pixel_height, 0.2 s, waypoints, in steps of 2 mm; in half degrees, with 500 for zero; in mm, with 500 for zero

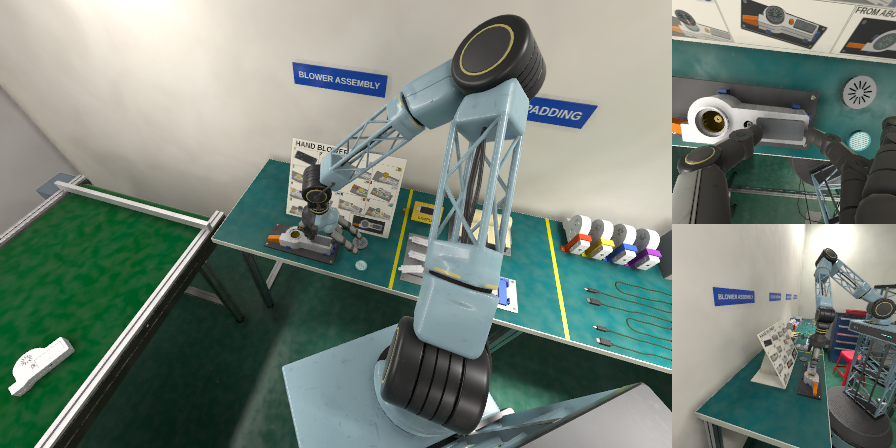R -48 820 593, 1 100 8, 97 1 -25, 57, tips 0 -41 176, 30 123 158, 0 40 178, -30 124 158. Camera 1715, 0 78 62, 100 0 0

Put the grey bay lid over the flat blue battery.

R321237449499499499505t500496501i500501499m500501500r500500500
